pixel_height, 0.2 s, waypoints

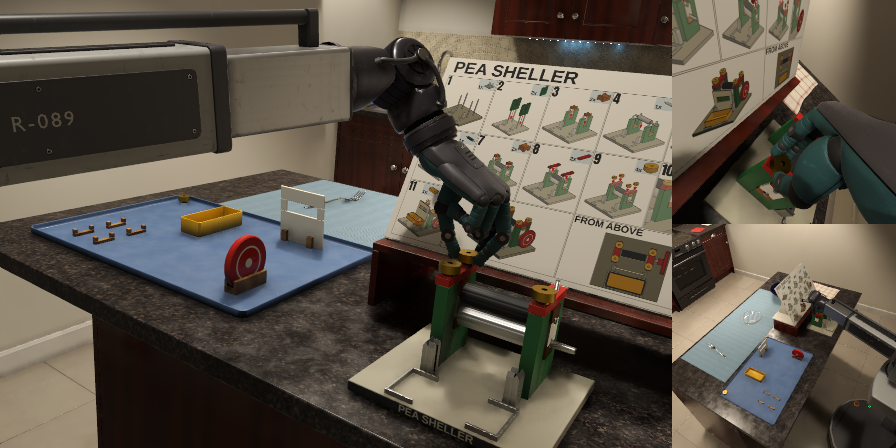R 182 237 717, 0 100 2, 88 1 -47, 14, tips 8 32 121, 25 58 122, 6 64 123, -8 28 66, -17 31 57. Base. Camera 381, 2 29 96, 100 -7 0

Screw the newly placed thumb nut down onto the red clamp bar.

R467249144499536501486t516527488i496489497m499481492r500500499l500500500 B500500500
